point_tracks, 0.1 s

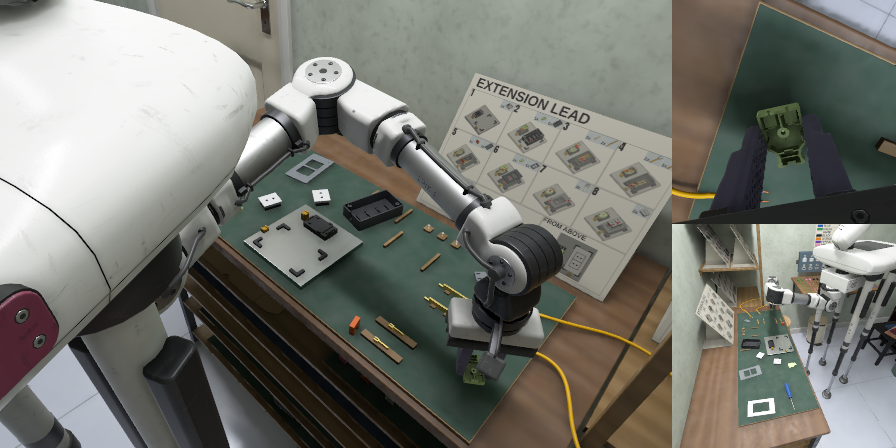R 200 206 649, -3 75 67, -99 -12 9, 28. Base. Camera 636, 2 -76 -65
0: (495.8, 314.9, 0.569)
1: (490.8, 368.1, 0.646)
2: (457.0, 363.3, 0.651)
base: (0.000, 0.000, 0.000)

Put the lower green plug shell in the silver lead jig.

0: (481.9, 288.3, 0.574)
1: (468.0, 342.7, 0.654)
2: (454.1, 341.6, 0.654)
